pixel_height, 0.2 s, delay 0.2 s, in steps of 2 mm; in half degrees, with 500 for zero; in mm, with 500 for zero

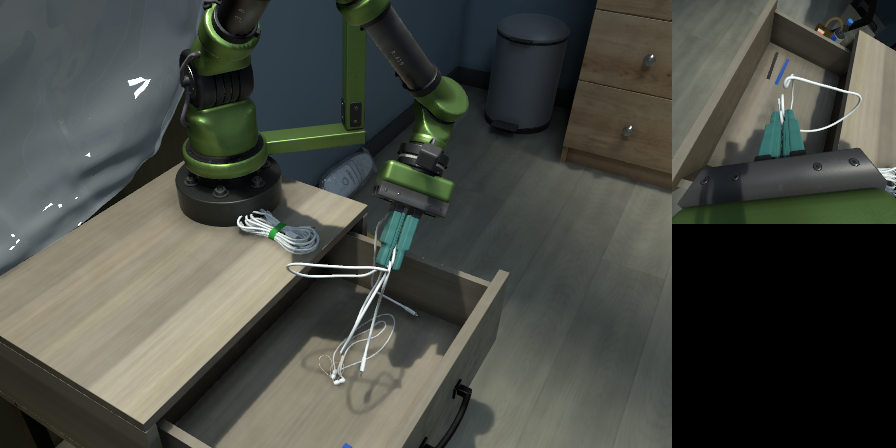R 70 540 657, -32 74 -59, -93 -35 6, 6. Camera 1133, 0 59 81, 100 0 0

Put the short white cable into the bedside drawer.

R376305267500500500494
